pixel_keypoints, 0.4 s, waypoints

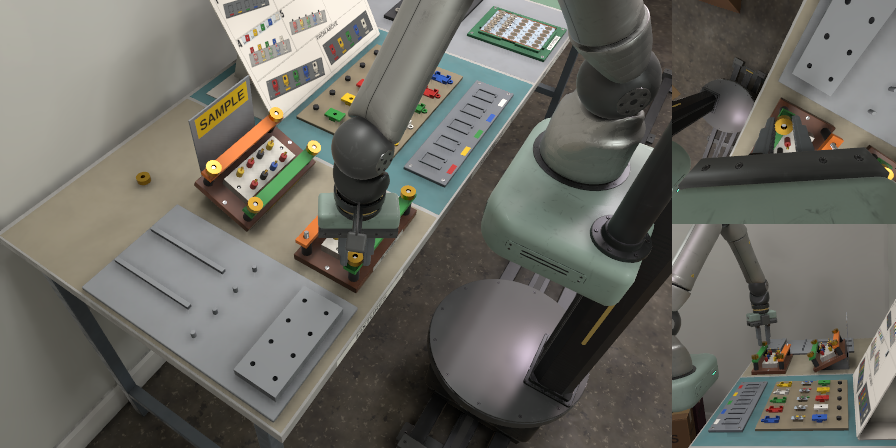R 29 50 851, -2 64 77, -100 0 -2, 24. Base. Camera 755, 2 -64 -77

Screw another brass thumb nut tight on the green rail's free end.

R522469499525559488511534511 B500501500
